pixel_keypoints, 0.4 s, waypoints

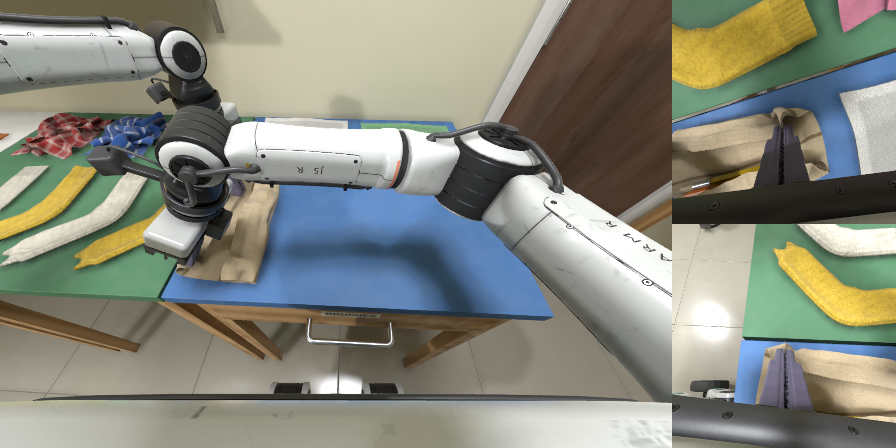R -263 58 411, -49 52 70, 14 -75 65, 2. L -224 -80 523, 0 63 78, 21 -76 61, 2. Base. Head 0 52. Camera 1180, 0 -62 -78

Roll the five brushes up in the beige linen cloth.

R357475432352543451357530444 L378357446402431453399437461 B500500500 E501500
